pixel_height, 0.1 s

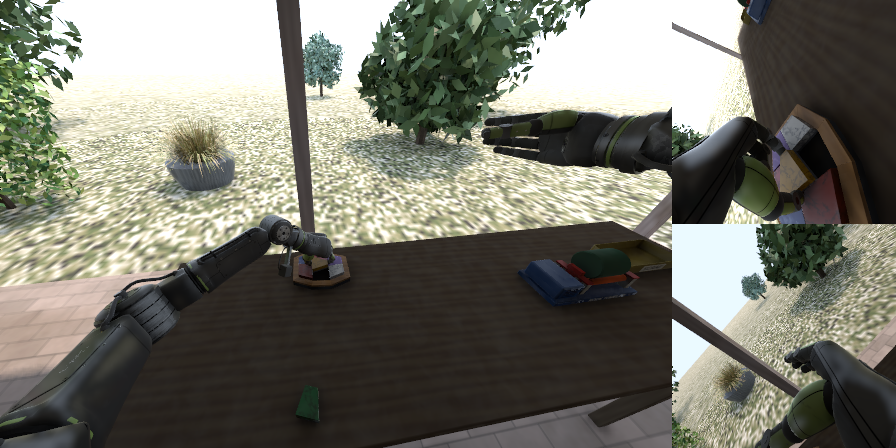R 259 87 396, -85 15 51, 52 8 85, 96, tips 15 -12 123, 21 106 124, 4 106 125, -13 107 122, -28 104 102. L -52 519 521, -4 92 38, -99 1 -12, 30, tips 15 -15 124, 15 -76 126, 6 -45 63, -10 -42 56, -22 -42 51. Base. Camera 566, 0 58 82, 100 0 0

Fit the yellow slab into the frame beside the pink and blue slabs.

R490128479500500500500 L319260047500500501485t501485498i502515497m500501500r500500500l500500500 B500500500
